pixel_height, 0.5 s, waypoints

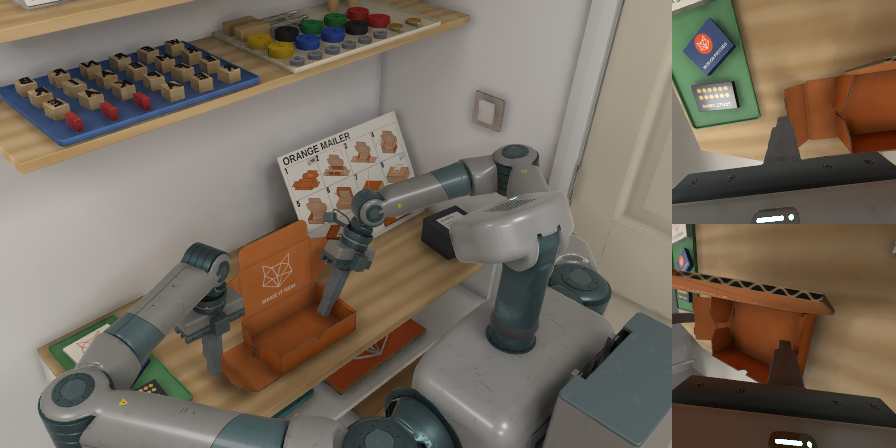R -9 1016 1119, -37 87 -32, 65 49 58, 0. L -229 998 922, -3 100 -2, 74 3 67, 0. Base. Camera 1055, 1 57 82, 100 -2 0

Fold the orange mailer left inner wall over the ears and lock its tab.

R323313024499500500500 L227362042503500497500 B500500500
